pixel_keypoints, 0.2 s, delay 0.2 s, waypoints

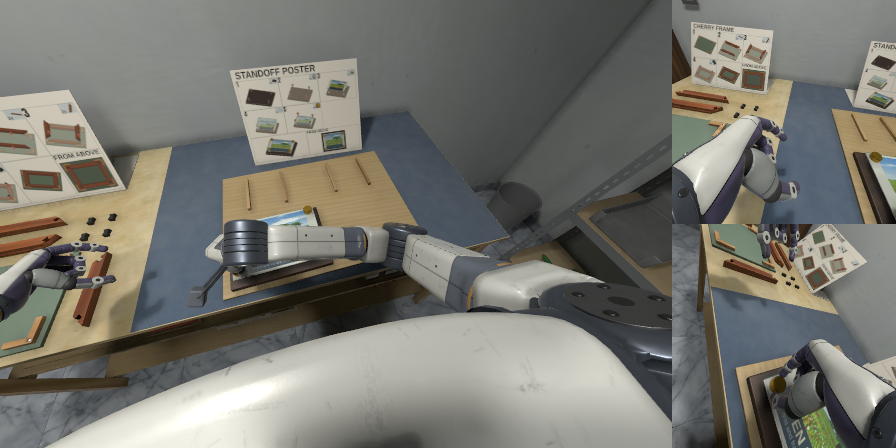R -245 109 548, -1 56 83, -87 -41 27, 16, tips 16 24 125, 15 66 126, 7 44 69, -10 42 62, -22 41 56. L -485 85 467, 48 8 87, 66 63 -42, 38, tips 11 -9 124, 21 -88 125, 5 -36 72, -9 -34 63, -20 -35 59. Base. Head -15 56. Camera 584, 0 -56 -83

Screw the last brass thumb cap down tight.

R378530498403568501395561496t484508499i515492499m500500499r500500500l500500499 L166567503271572504266546499t500500500i500500501m500500500r500501501l501501501 B500501500 E497499
